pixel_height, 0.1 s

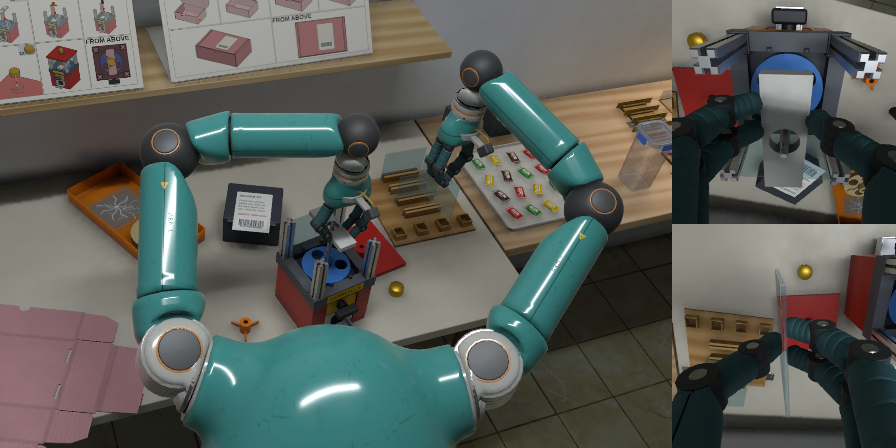R 329 1025 1178, -6 100 -4, -83 -7 -55, 0, tips 0 -8 145, 12 7 146, -12 7 146. L 134 1075 1058, 0 100 5, -86 3 -52, 29, tips 0 24 145, 12 -23 146, -12 -22 146. Base. Camera 1318, 8 70 70, 99 -12 0

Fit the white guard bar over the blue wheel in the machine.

R444175293t500515493i500489495m500486493 L338232238500500500485t500484495i500513496m500512496 B500500500
